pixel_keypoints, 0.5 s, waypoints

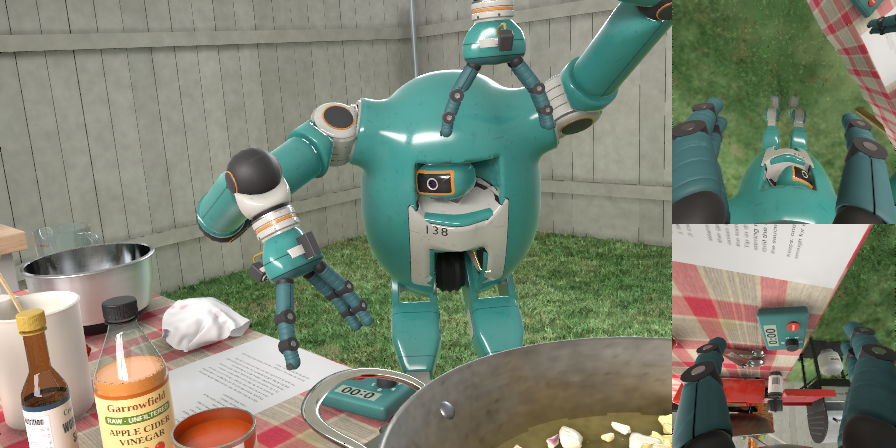R -11 146 879, 42 90 -7, 59 -22 78, 126, tips 0 -75 146, 12 74 147, -12 74 147. L 240 -151 1006, 9 98 20, -99 7 7, 126, tips 0 75 145, 12 -74 147, -12 -74 147. Camera 401, -9 -98 -20

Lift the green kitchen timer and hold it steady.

R470584494478738503534683486t500513500i500490500m500490500 L656225500618353499700343501t500485500i500517500m500517500
